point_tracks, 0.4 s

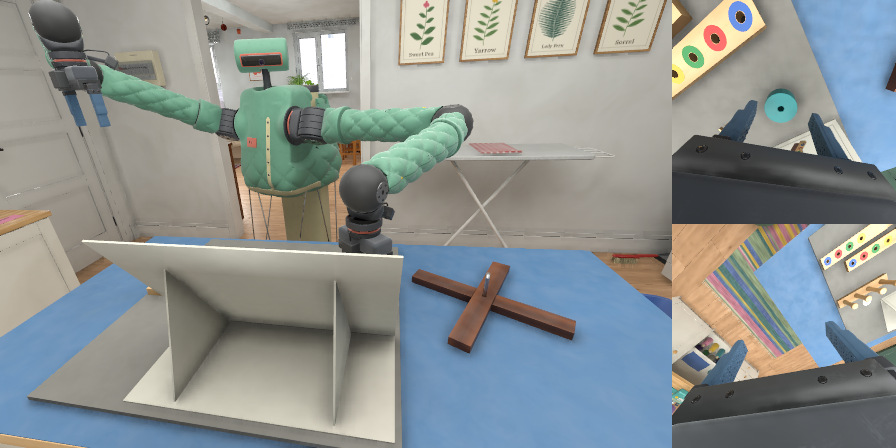R -616 -259 766, 5 91 41, 87 17 -46, 110. L 60 126 635, 5 91 41, 59 30 -75, 73. Base. Camera 449, -4 -91 -41
0: (71.5, 67.1, 0.716)
1: (78.4, 120.2, 0.796)
2: (104.0, 120.7, 0.736)
10: (363.1, 231.5, 0.585)
11: (379.3, 293.6, 0.600)
12: (350.0, 273.5, 0.669)
base: (0.000, 0.000, 0.000)

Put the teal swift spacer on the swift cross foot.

0: (72.2, 66.8, 0.716)
1: (78.9, 120.0, 0.796)
2: (104.6, 120.5, 0.735)
10: (361.0, 234.5, 0.587)
11: (376.6, 296.5, 0.602)
12: (348.0, 275.6, 0.672)
